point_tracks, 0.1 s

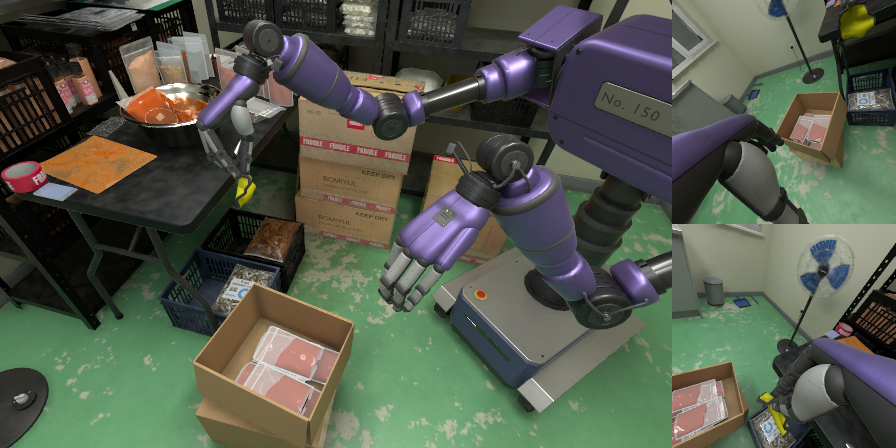R -269 -154 977, 16 86 49, -94 28 -18, 0, tips 26 71 218, 38 92 221, 7 88 219, -22 88 212, -48 92 191. L 208 120 879, 7 69 72, 86 -40 31, 168, tips 26 19 216, 37 -182 218, 7 -183 219, -22 -184 213, -49 -181 180. Camera 1402, 3 -73 -68
0: (224.6, 124.5, 0.918)
1: (241.8, 166.5, 0.979)
2: (234.7, 168.3, 0.975)
3: (0.026, 0.071, 0.218)
4: (0.038, 0.092, 0.221)
5: (0.007, 0.088, 0.219)
6: (-0.022, 0.088, 0.212)
7: (-0.048, 0.092, 0.191)
10: (423.5, 239.3, 0.792)
11: (446.8, 254.8, 0.907)
12: (387.4, 288.2, 0.850)
13: (0.026, 0.019, 0.216)
14: (0.037, -0.182, 0.218)
15: (0.007, -0.183, 0.219)
16: (-0.022, -0.184, 0.213)
17: (-0.049, -0.181, 0.180)

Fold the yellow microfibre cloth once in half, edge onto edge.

0: (225.0, 121.2, 0.940)
1: (244.7, 162.4, 0.992)
2: (237.9, 164.6, 0.990)
3: (0.027, 0.084, 0.213)
4: (0.036, 0.081, 0.217)
5: (0.007, 0.085, 0.217)
10: (423.5, 239.3, 0.792)
11: (446.9, 254.7, 0.907)
12: (387.4, 288.2, 0.850)
